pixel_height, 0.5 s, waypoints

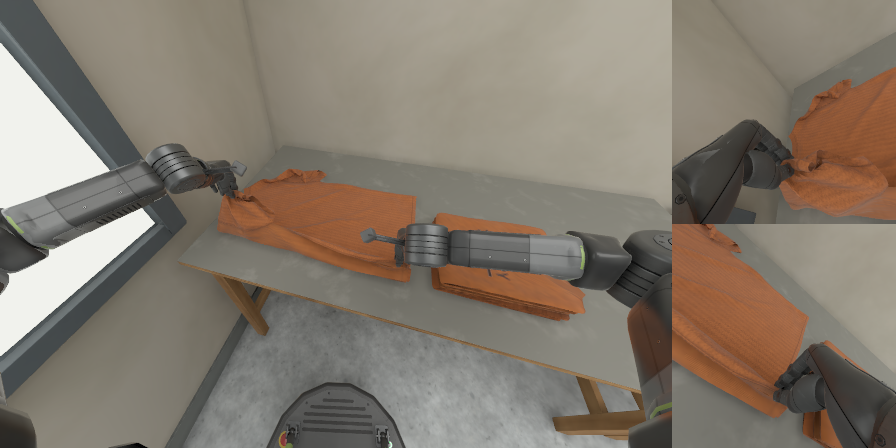R 169 503 344, 0 100 0, 27 0 96, 0, tips 14 36 126, 20 50 125, 4 52 127, -12 47 121, -28 49 109. L -294 400 502, -2 98 21, 11 21 -97, 0, tips 15 -39 125, 22 -51 126, 4 -50 127, -12 -47 122, -27 -49 110. Base. Head 2 44. Camera 578, 0 73 69, 100 0 0

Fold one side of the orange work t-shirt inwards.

R398257074t504536484i500483493m500489495r500501500l500501500 L234189175501497500500t504468485i497518492m501512494r500500500l500500500 B500500500 E499500
